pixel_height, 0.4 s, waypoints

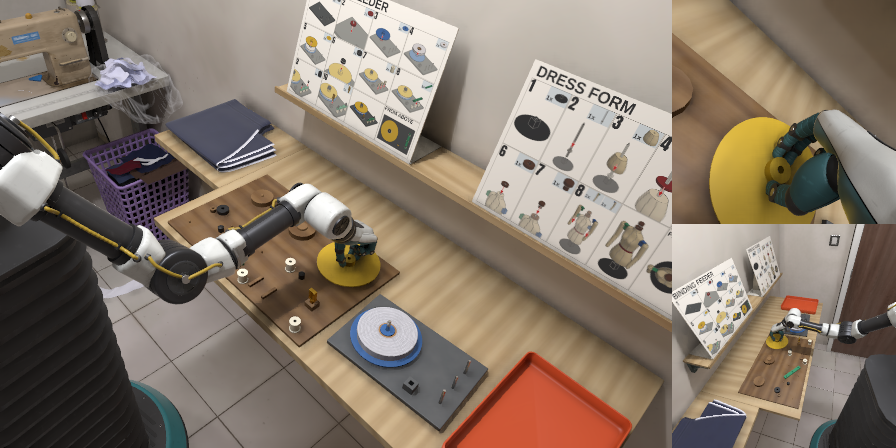R 97 877 885, 0 100 -1, 67 0 75, 25, tips 15 26 125, 24 65 126, 6 66 126, -10 40 66, -21 39 60. Base. Camera 919, 5 66 75, 100 -8 0

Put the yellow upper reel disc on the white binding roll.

R349253055500500500482t503530489i498487495m499487494r500500497l501500497 B500500500
